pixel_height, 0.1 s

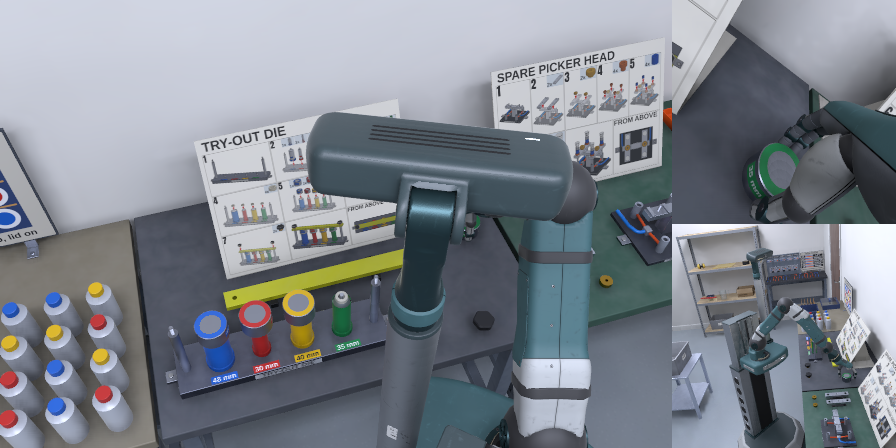R 271 1137 935, 0 100 -1, 1 1 100, 64, tips 15 8 124, 21 86 125, 4 87 125. Base. Camera 1166, -1 77 63, 100 1 0

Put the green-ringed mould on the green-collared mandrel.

R465222026500500500499t500500500i500499500m499499501 B500500500
